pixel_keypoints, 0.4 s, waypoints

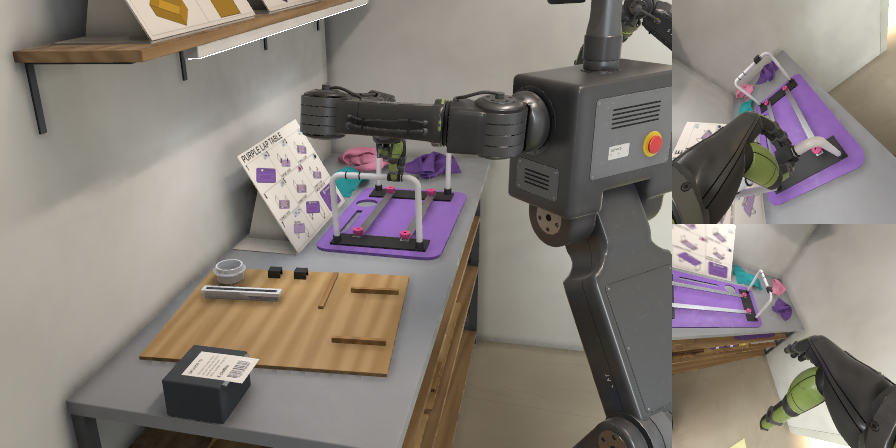R 639 -354 1728, 5 93 36, -46 -30 84, 96, tips 15 -12 123, 21 106 124, 4 106 125, -13 107 122, -28 104 102. L 151 -125 1735, 4 92 39, -29 38 -88, 19, tips 14 -30 123, 22 -64 124, 6 -64 123, -10 -43 56, -22 -42 51. Base. Camera 742, -5 -93 -36

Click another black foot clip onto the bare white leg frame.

R757212502771291502736282502t500500500i500500500r500500500 L557355503557427506559422498t506462482i498519493m499517493r500500500l501501501 B500500499
